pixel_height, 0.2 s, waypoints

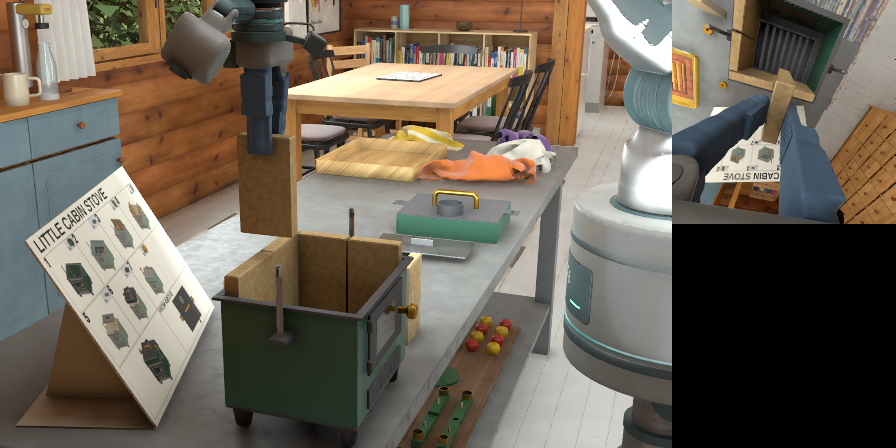R -98 219 1086, 0 100 0, -35 0 -94, 19. Base. Camera 590, 0 29 96, 100 0 0

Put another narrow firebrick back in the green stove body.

R262153372499500500481 B500500500
